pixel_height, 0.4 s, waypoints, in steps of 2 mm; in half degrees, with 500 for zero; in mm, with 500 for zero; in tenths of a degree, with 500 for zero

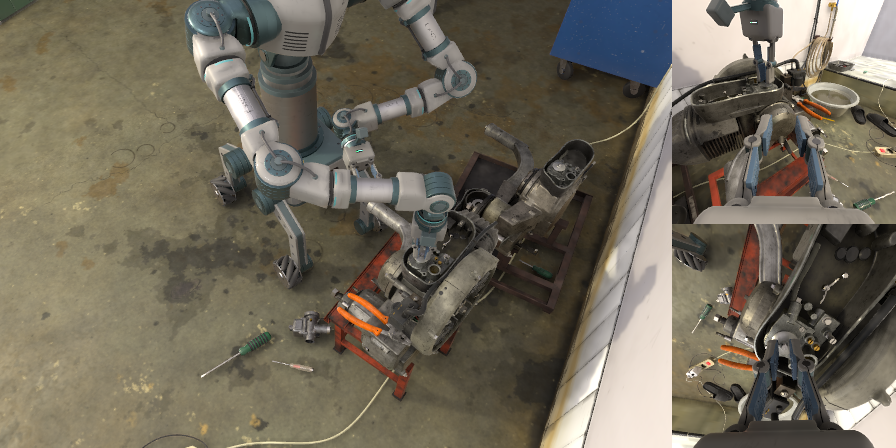R 205 1029 656, 0 100 0, 99 0 -16, 14. L 95 1020 829, 31 17 -93, -95 1 -32, 30. Base. Camera 1575, 0 81 58, 100 0 0

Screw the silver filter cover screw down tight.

R421251273499400500500 L372191278 B500500500
